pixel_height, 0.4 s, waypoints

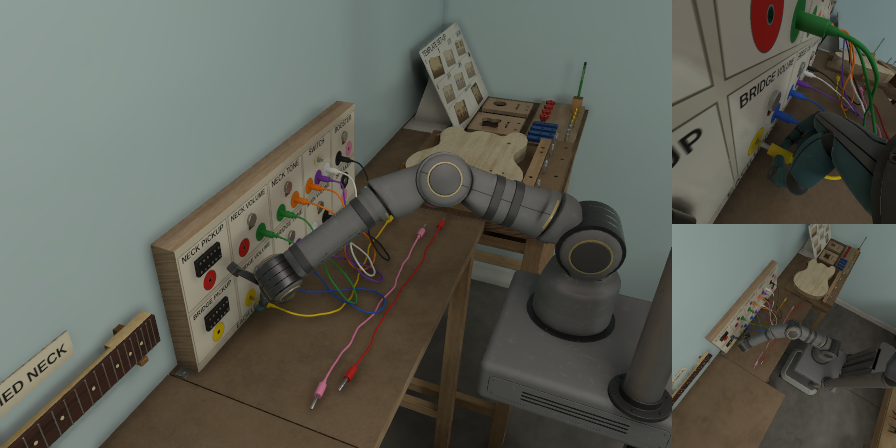R -156 764 908, -47 87 15, 45 9 89, 3, tips 15 26 90, 15 47 92, 5 38 53. Base. Camera 797, -1 53 84, 100 2 0

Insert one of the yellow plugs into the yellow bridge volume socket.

R258302033502500505497t504523486i506479482m500500501 B500500500
